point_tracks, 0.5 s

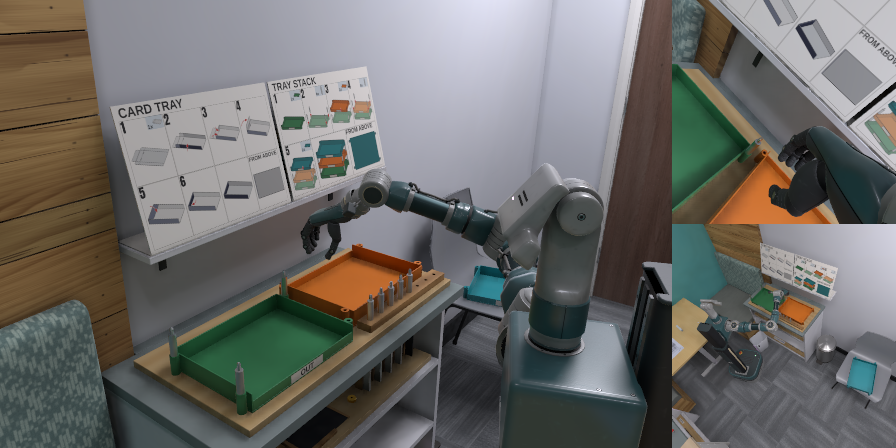R -41 66 1448, -15 89 42, -91 -30 30, 34, tips 15 22 124, 21 71 125, 4 71 125, -13 72 121, -27 74 110. Base. Camera 1566, 0 -93 -36
0: (325.3, 205.7, 1.397)
1: (328.2, 253.7, 1.440)
2: (308.2, 246.8, 1.456)
3: (0.015, 0.022, 0.124)
4: (0.021, 0.071, 0.125)
5: (0.004, 0.071, 0.125)
6: (-0.013, 0.072, 0.121)
7: (-0.027, 0.074, 0.110)
base: (0.000, 0.000, 0.000)

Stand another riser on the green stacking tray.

0: (376.8, 211.3, 1.427)
1: (377.4, 258.1, 1.470)
2: (357.6, 250.7, 1.488)
3: (0.015, 0.023, 0.124)
4: (0.021, 0.070, 0.125)
5: (0.004, 0.072, 0.125)
